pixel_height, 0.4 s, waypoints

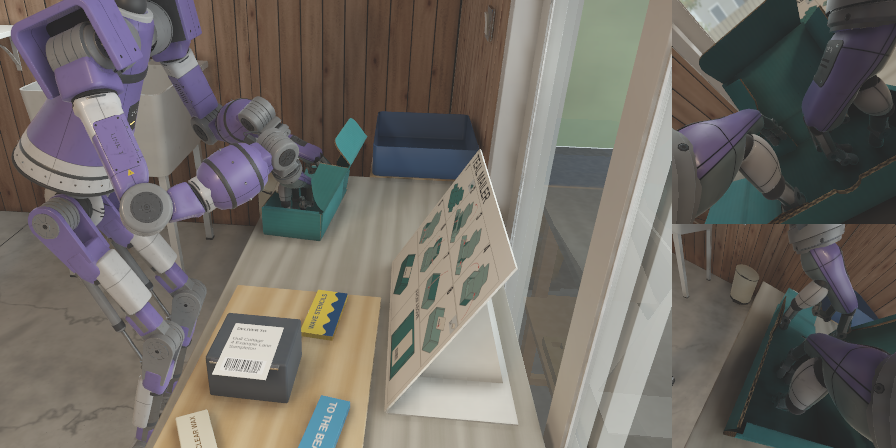R -95 627 1219, -2 100 -8, 39 8 92, 21, tips 15 29 124, 24 66 125, 6 64 125, -10 40 66. L -55 595 1315, 19 98 -5, -96 19 21, 82, tips 16 2 124, 25 -96 126, 6 -95 125, -10 -40 66. Base. Camera 646, 0 47 88, 100 -1 0

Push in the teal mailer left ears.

R292221008498500501509i502517502m500500500r500500500 L311184059500500500508t499504500i499498500m501495500r500500500 B500500500
